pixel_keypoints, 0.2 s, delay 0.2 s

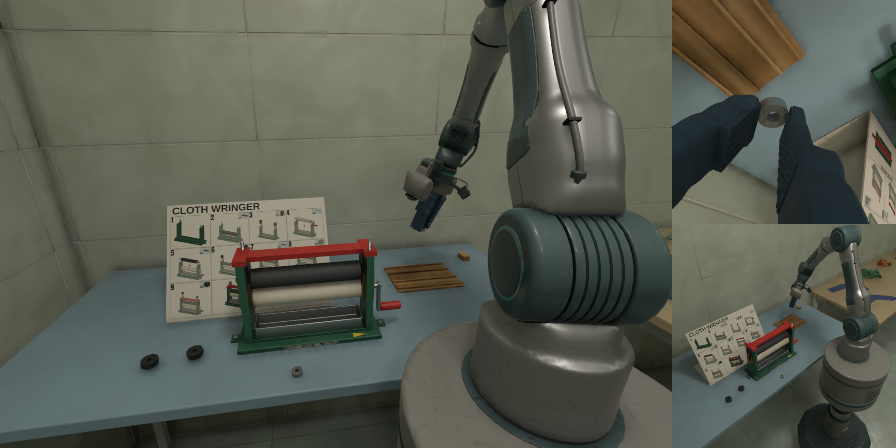R 226 4 859, -30 87 38, -71 6 -70, 19. Base. Camera 481, -2 -94 -33

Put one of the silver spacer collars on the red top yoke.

R581428405564496398560497397
